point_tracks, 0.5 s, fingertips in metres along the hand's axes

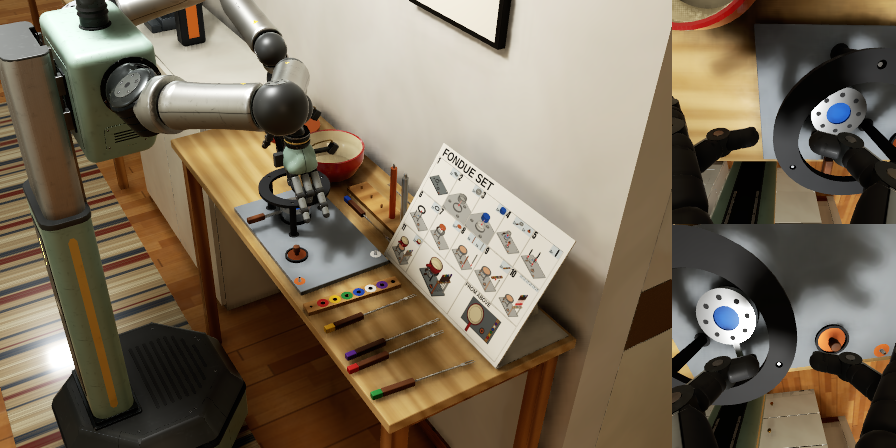R -84 -64 1813, 2 81 59, 42 53 -74, 41, tips 0 -30 129, 23 99 132, 0 29 130, -23 96 135. L -122 -152 1936, 1 81 58, 43 52 -74, 40, tips 0 30 129, 23 -94 136, 0 -28 131, -23 -99 132. Base. Camera 1135, -1 -81 -59
0: (296.9, 152.2, 1.743)
1: (294.5, 189.6, 1.836)
2: (304.3, 202.6, 1.791)
3 thumb: (0.000, -0.030, 0.129)
4 index: (0.023, 0.099, 0.132)
5 middle: (0.000, 0.029, 0.130)
6 ring: (-0.023, 0.096, 0.135)
10: (284.4, 119.9, 1.866)
11: (291.3, 168.1, 1.913)
12: (282.1, 156.9, 1.958)
13 thumb: (0.000, 0.030, 0.129)
14 index: (0.023, -0.094, 0.136)
15 middle: (0.000, -0.028, 0.131)
16 ring: (-0.023, -0.099, 0.132)
base: (0.000, 0.000, 0.000)

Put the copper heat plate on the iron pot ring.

0: (321.8, 141.7, 1.726)
1: (318.2, 180.0, 1.820)
2: (328.6, 192.8, 1.775)
4 index: (0.023, 0.103, 0.130)
5 middle: (0.000, 0.028, 0.130)
6 ring: (-0.023, 0.103, 0.129)
10: (267.7, 92.1, 1.938)
11: (277.1, 139.0, 1.984)
12: (267.6, 129.9, 2.029)
14 index: (0.023, -0.102, 0.129)
16 ring: (-0.023, -0.104, 0.128)
